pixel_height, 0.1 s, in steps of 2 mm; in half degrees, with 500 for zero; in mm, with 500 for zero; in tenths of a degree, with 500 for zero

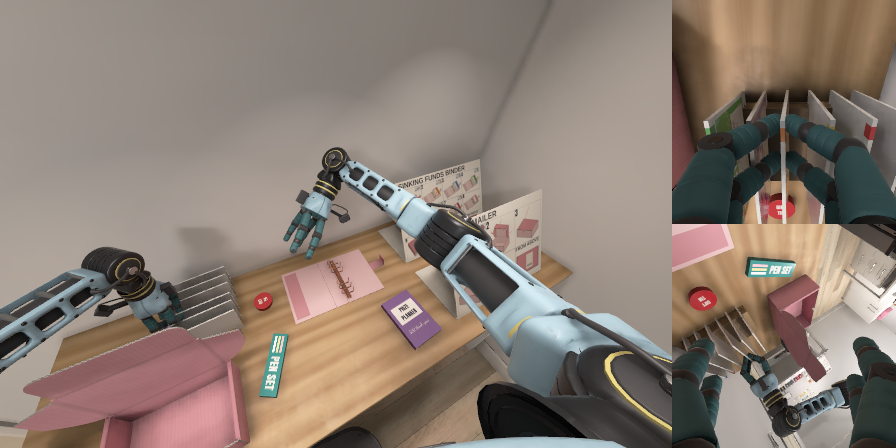R -94 409 367, -46 62 -64, 32 -55 -77, 112, tips 19 -66 131, 19 66 131, -19 66 131, -19 -66 131. L -426 574 262, 0 100 0, -47 0 88, 0, tips 19 6 130, 19 -7 131, -19 -7 130, -19 7 131. Base. Camera 1484, 0 68 73, 100 0 0

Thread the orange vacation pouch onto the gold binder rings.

R296243538t500501501i500500500m500500500r500500500 L171318455500500500500t500485492i500526483m500526484r500475484 B500500500
